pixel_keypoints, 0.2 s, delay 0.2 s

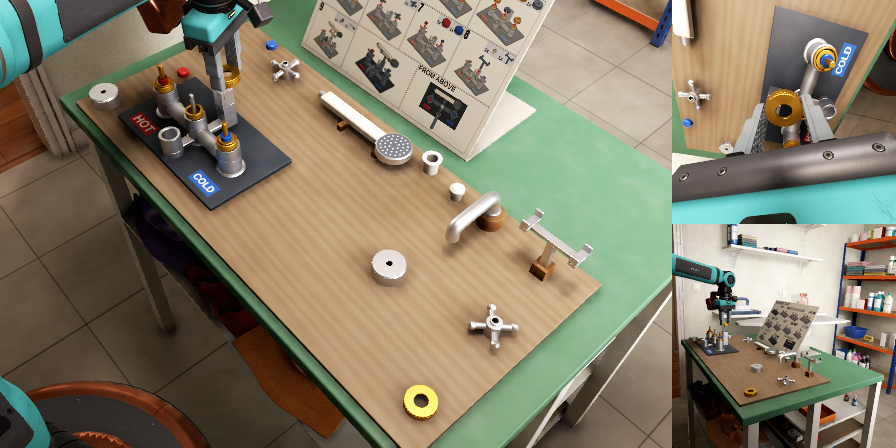R -167 -229 1006, 0 63 78, -38 72 -58, 41. Camera 790, 1 -63 -78

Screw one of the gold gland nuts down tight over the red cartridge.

R316142537336228532327258536
